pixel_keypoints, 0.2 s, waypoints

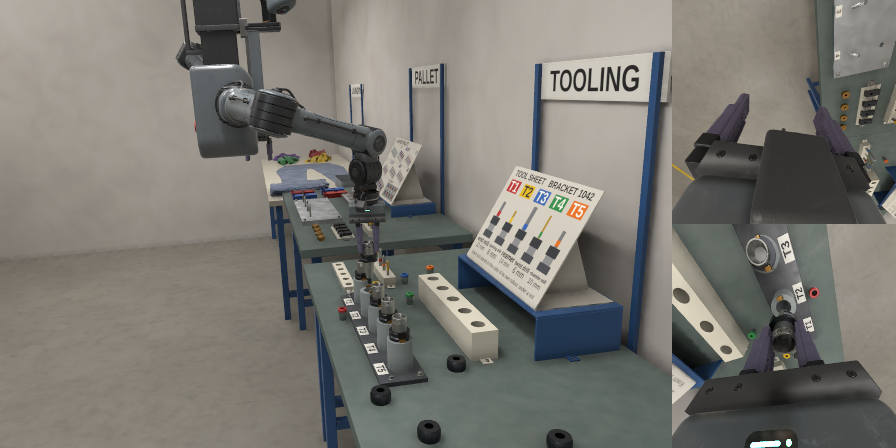R 87 63 1446, 5 97 24, -100 4 3, 31. L -337 -290 2352, 5 97 25, 97 1 -26, 94. Base. Camera 1446, -5 -97 -25

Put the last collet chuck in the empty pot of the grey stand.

R529480504535543504528545503 L420359500 B500500500
